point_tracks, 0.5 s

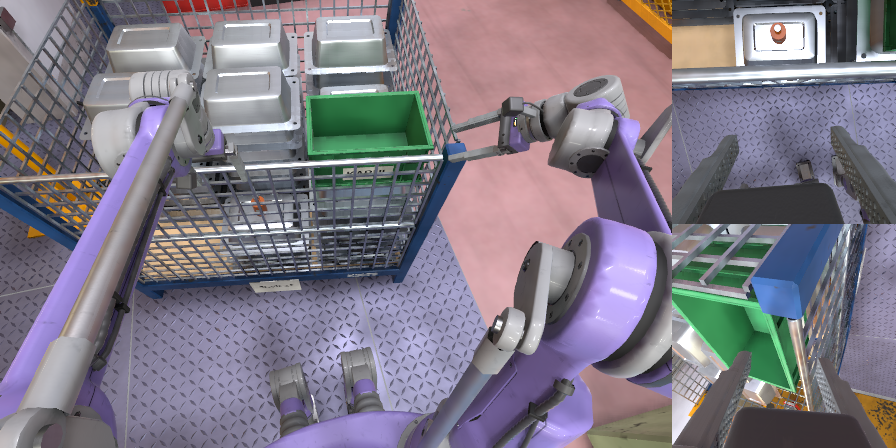R 253 -169 701, -60 3 80, -17 97 -17, 56. L -232 -93 678, -2 32 95, 99 -11 6, 80. Camera 1444, 0 -48 -88
0: (515.5, 126.9, 0.605)
1: (458.3, 125.2, 0.707)
2: (454.2, 159.0, 0.694)
10: (198.2, 144.9, 0.564)
11: (244.8, 174.6, 0.681)
12: (194.5, 179.5, 0.675)

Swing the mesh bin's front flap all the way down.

0: (499.1, 138.2, 0.638)
1: (446.5, 138.5, 0.740)
2: (443.1, 164.1, 0.729)
10: (198.4, 145.2, 0.565)
11: (244.9, 174.8, 0.681)
12: (194.7, 179.7, 0.675)
